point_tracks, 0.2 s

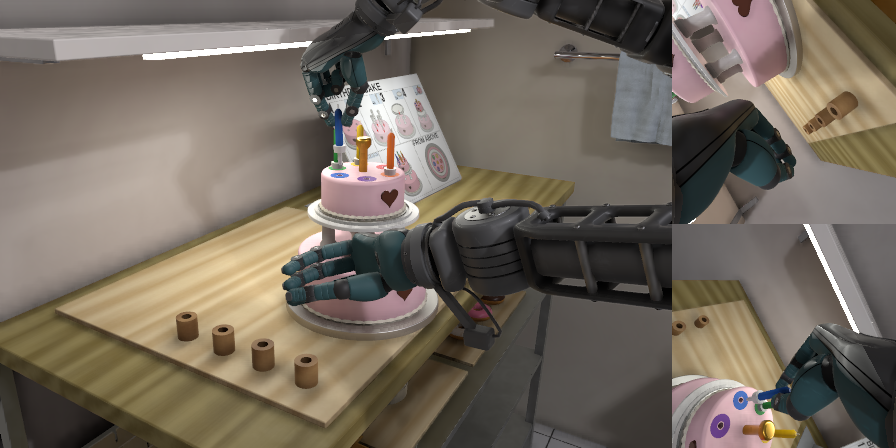R 0 -141 785, 7 77 64, -97 -9 21, 0, tips 15 34 124, 16 53 125, 6 45 63, -10 43 56. L -41 76 649, -96 26 -6, 8 10 -99, 0, tips 14 -42 123, 21 -51 125, 4 -51 125, -13 -51 122. Base. Camera 1288, 0 -94 -34
0: (328.5, 27.4, 0.709)
1: (342.7, 116.4, 0.783)
2: (327.7, 115.7, 0.787)
3: (0.015, 0.034, 0.124)
4: (0.016, 0.053, 0.125)
5: (0.006, 0.045, 0.063)
6: (-0.010, 0.043, 0.056)
10: (402.2, 263.6, 0.656)
11: (297.4, 294.8, 0.640)
12: (297.0, 290.8, 0.659)
13: (0.014, -0.042, 0.123)
14: (0.021, -0.051, 0.125)
15: (0.004, -0.051, 0.125)
16: (-0.013, -0.051, 0.122)
base: (0.000, 0.000, 0.000)

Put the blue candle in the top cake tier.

0: (332.0, 32.5, 0.711)
1: (343.7, 121.2, 0.785)
2: (329.1, 120.0, 0.789)
3: (0.016, 0.045, 0.120)
4: (0.018, 0.042, 0.121)
6: (-0.010, 0.042, 0.056)
10: (402.2, 263.6, 0.656)
11: (297.4, 294.9, 0.639)
12: (297.0, 290.9, 0.659)
13: (0.015, -0.045, 0.122)
14: (0.022, -0.049, 0.125)
